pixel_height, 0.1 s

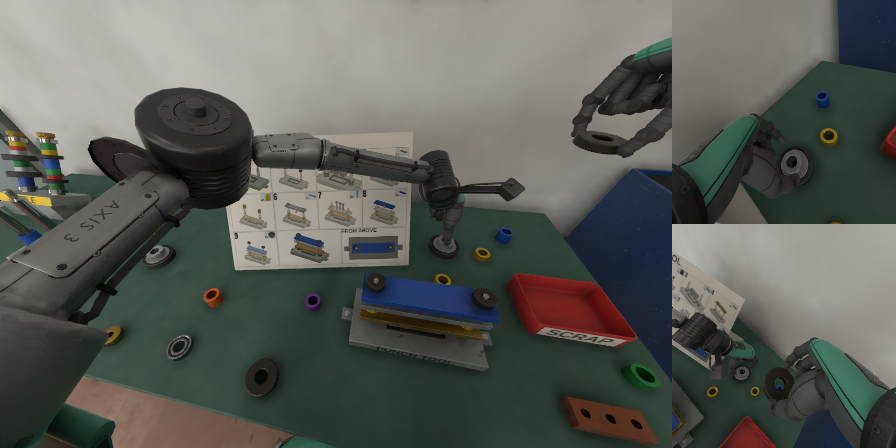R 357 129 306, -21 98 -3, -13 0 99, 33, tips 15 12 124, 16 75 125, 7 45 63, -10 43 56, -22 42 51. L 258 382 381, 18 98 -11, -52 -1 -85, 33, tips 15 -14 124, 15 -80 125, 6 -43 74, -10 -40 66, -21 -39 60. Base. Head 13 33. Camera 446, -3 67 74, 100 4 0

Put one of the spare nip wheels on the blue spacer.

R602134317500500500485t502519498i502482496m500500500r500499500l500500500 L448235048500500500492t500494500i500504500m500500499r500500500l500500500 B500500500
